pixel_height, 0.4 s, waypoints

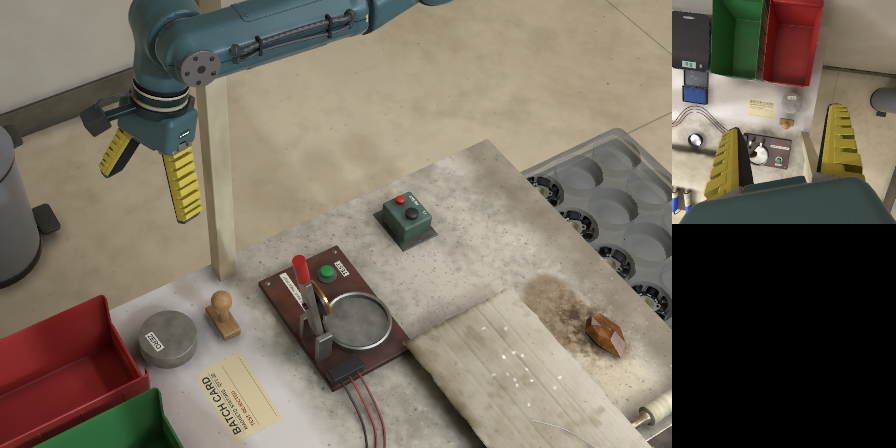R -185 926 783, -16 96 -22, -82 0 58, 92. Base. Camera 1274, 4 78 63, 100 -5 0

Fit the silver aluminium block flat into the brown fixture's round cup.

R147245248498500502500 B500500500
